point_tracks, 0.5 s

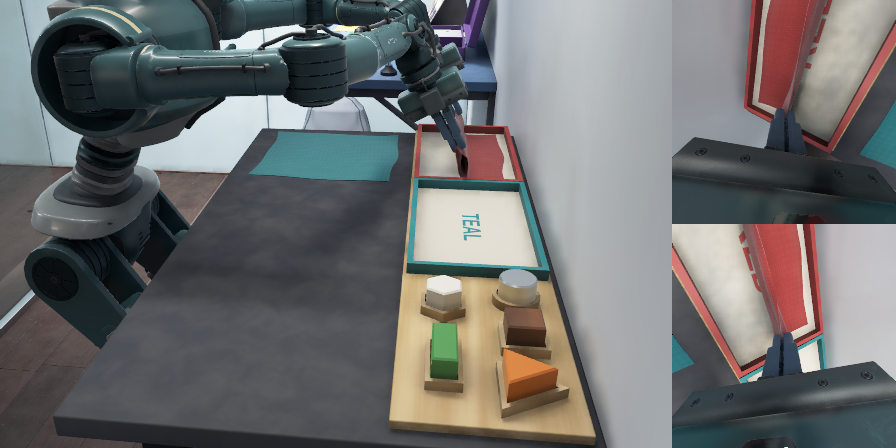R 212 -142 1239, 49 81 32, 86 -40 -32, 2. L 241 -231 1431, 49 81 32, -86 39 31, 2. Base. Camera 482, -1 -90 -43
0: (425.2, 82.2, 1.201)
1: (450.3, 144.8, 1.243)
2: (461.9, 139.3, 1.235)
10: (427.5, 56.1, 1.392)
11: (448.8, 111.2, 1.434)
12: (458.8, 106.3, 1.428)
base: (0.000, 0.000, 0.000)

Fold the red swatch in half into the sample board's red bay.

0: (405.5, 105.1, 1.221)
1: (432.4, 165.3, 1.262)
2: (442.5, 160.3, 1.255)
10: (410.5, 75.3, 1.413)
11: (433.4, 128.6, 1.453)
12: (442.2, 124.2, 1.447)
